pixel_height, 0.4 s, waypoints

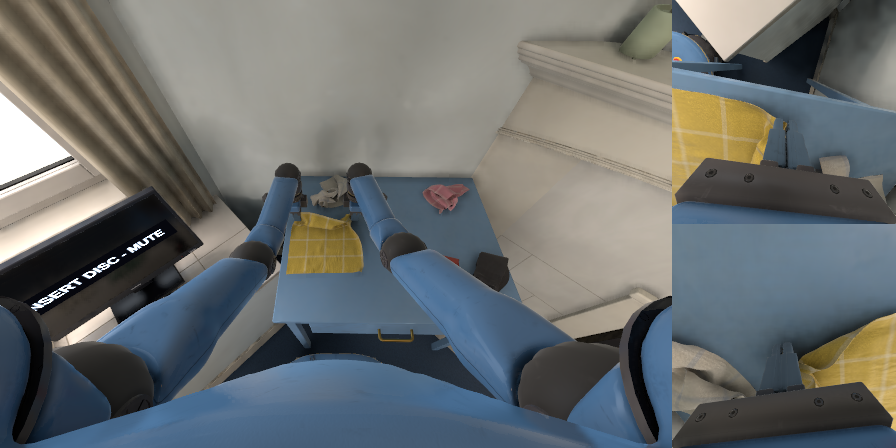R 72 774 552, 1 100 1, -1 1 -100, 2. L -148 775 552, 0 100 1, 1 -1 100, 6. Base. Head 0 56. Camera 979, 0 83 56, 100 0 0

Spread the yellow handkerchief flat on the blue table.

R354215196499500500498 L297216195499500500494 B500500500
